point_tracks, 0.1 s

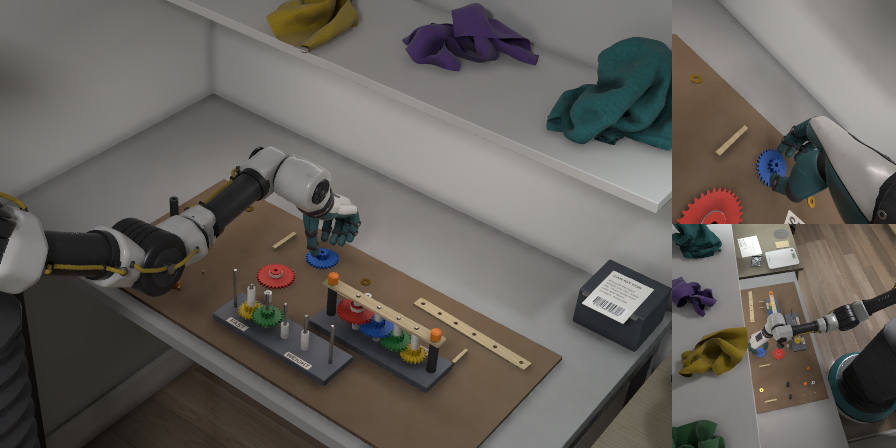R -25 33 1993, -5 80 59, 48 -50 72, 31, tips 15 24 124, 21 69 125, 4 70 125, -13 70 122, -28 72 109. Base. Camera 1263, 5 -80 -60
0: (324.0, 186.4, 1.922)
1: (313.6, 249.2, 1.975)
2: (327.7, 234.5, 2.012)
3: (0.015, 0.024, 0.124)
4: (0.021, 0.069, 0.125)
5: (0.004, 0.070, 0.125)
6: (-0.013, 0.070, 0.122)
7: (-0.028, 0.072, 0.109)
base: (0.000, 0.000, 0.000)

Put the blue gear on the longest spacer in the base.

0: (322.7, 193.2, 1.930)
1: (313.0, 255.7, 1.983)
2: (327.2, 240.7, 2.020)
3: (0.015, 0.023, 0.124)
4: (0.021, 0.068, 0.125)
